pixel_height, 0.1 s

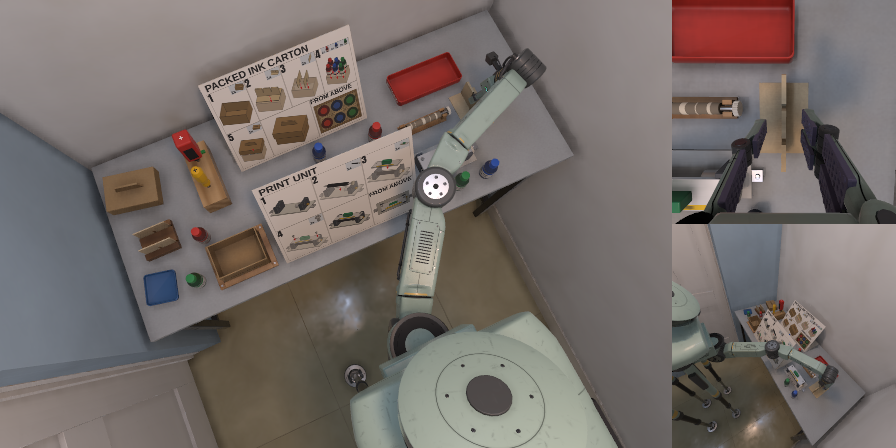R 425 1198 657, -11 97 24, 91 0 40, 41. Base. Camera 1295, 0 97 22, 100 0 0

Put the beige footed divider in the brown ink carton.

R478098075500500500484 B500500500
